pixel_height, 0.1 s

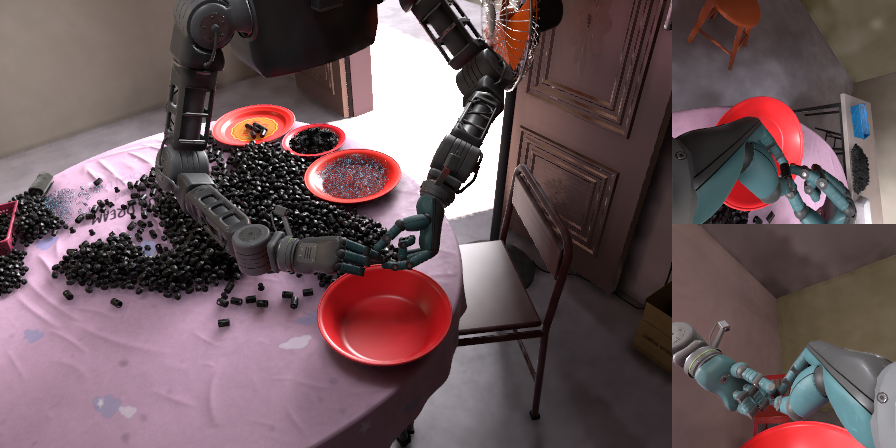R 11 655 721, 89 44 10, 39 -65 -65, 0, tips 15 38 123, 16 57 124, 7 44 67, -10 42 60. L 27 654 728, -92 17 -34, -34 -76 55, 8, tips 13 -30 123, 15 -62 125, 7 -45 63, -10 -43 56. Base. Camera 807, -6 62 78, 100 9 0

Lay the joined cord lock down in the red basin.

R376257153500500500500t502503500i501496499m500500500r500500500 L383255154500500500492t507464482i508536480m500501501r500500500
